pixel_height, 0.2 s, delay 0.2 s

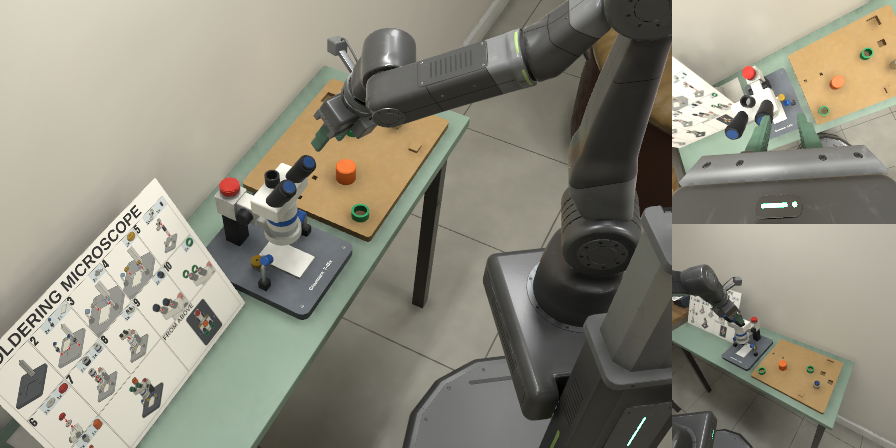R -18 945 973, -40 89 22, 72 16 67, 38. Base. Camera 1236, -1 77 64, 100 1 0

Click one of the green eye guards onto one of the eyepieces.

R337118248493501487512 B500500500
